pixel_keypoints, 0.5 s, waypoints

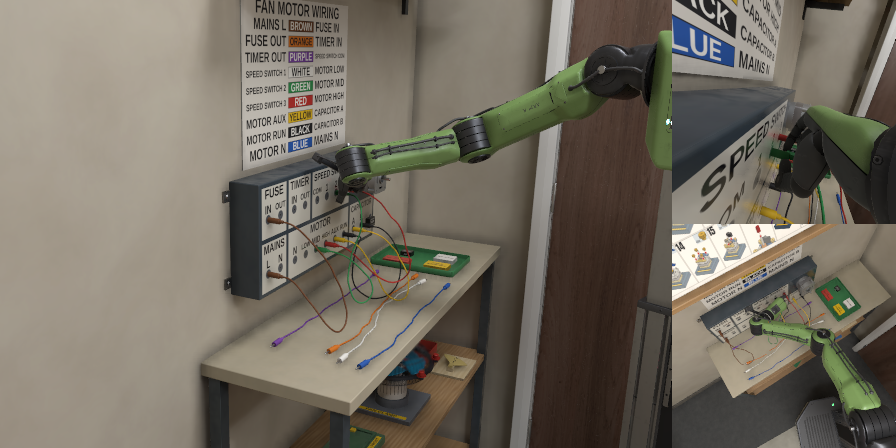R 19 -70 1735, -27 65 71, 45 -57 69, 7, tips 14 31 106, 18 62 109, 7 44 64, -10 43 57. Base. Camera 647, 2 -97 -25

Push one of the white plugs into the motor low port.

R529401484511456487517443489t503497501i500504499m500499510r500498509 B500500500
